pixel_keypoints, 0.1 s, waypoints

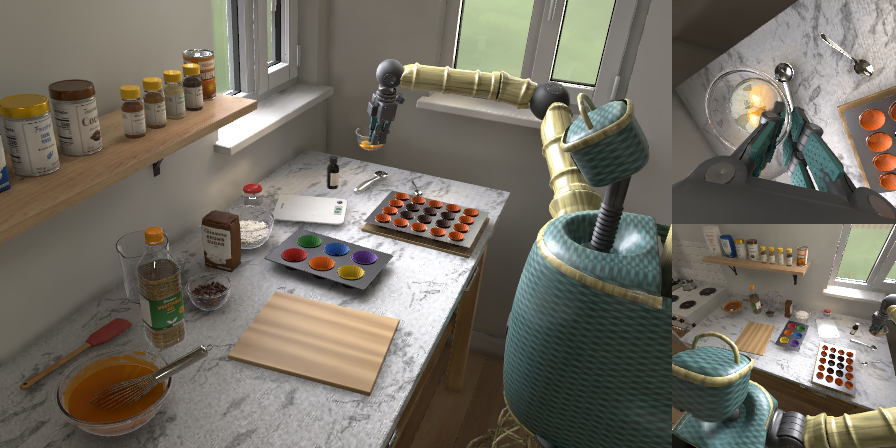R 137 -284 2059, -13 76 64, 37 63 -68, 10. Base. Camera 913, 4 -88 -48

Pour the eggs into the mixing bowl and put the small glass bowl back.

R560326460555374461556379464 B500500500
